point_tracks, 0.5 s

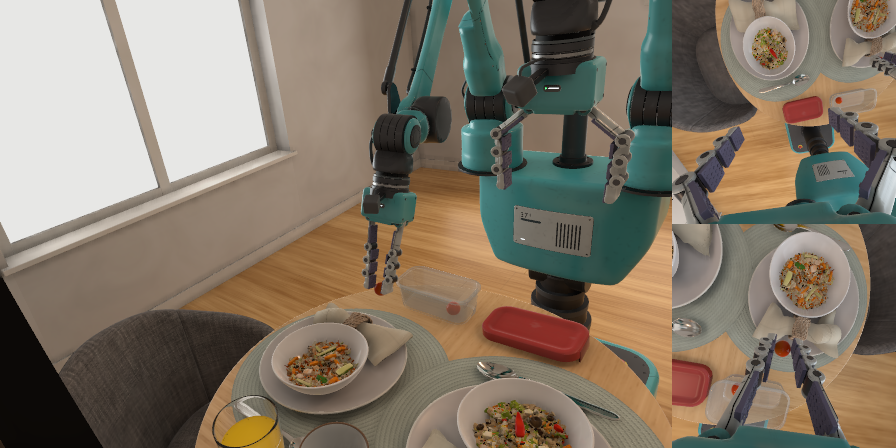R 77 100 835, -10 98 18, -77 -19 61, 24. L 277 -39 597, 14 90 41, -75 -18 64, 116. Camera 1328, -14 -90 -41
0: (386.2, 212.7, 0.813)
1: (388.6, 282.2, 0.822)
2: (368.1, 275.7, 0.848)
10: (558.2, 96.7, 0.547)
11: (500.9, 185.4, 0.640)
12: (613.0, 199.9, 0.553)

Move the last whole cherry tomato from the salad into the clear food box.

0: (419.7, 195.0, 0.874)
1: (428.2, 257.2, 0.898)
2: (408.6, 252.3, 0.925)
10: (558.2, 96.6, 0.548)
11: (500.8, 185.3, 0.640)
12: (612.9, 199.9, 0.553)
